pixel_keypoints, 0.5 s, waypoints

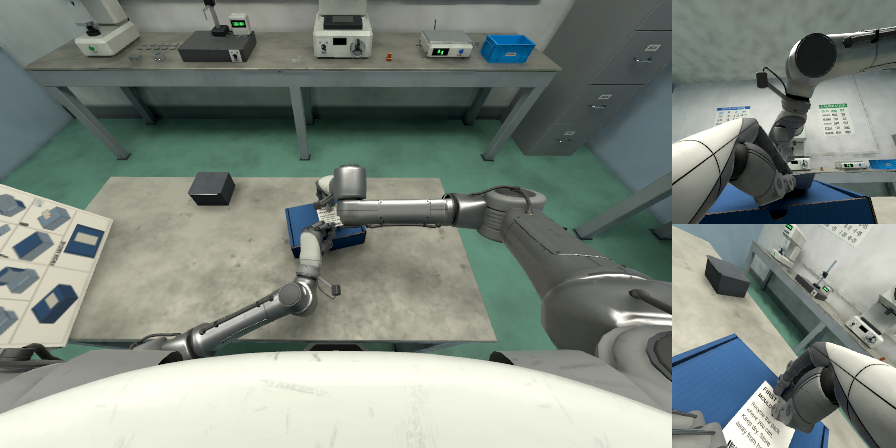R -30 -61 745, 0 54 84, -45 -75 49, 10, tips 16 37 134, 25 62 135, 7 64 135, -11 43 72. L -12 7 685, 47 -44 76, 30 89 34, 0, tips 17 -42 133, 18 -53 135, 7 -48 68, -11 -47 60. Base. Head 0 56. Camera 677, 0 -56 -83

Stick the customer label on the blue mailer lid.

R489436511492477512489472505t501507498i499499499m500496499r500500498 L472530498495503499493495499t500501500i500499500m500500500r500500500 B500500500
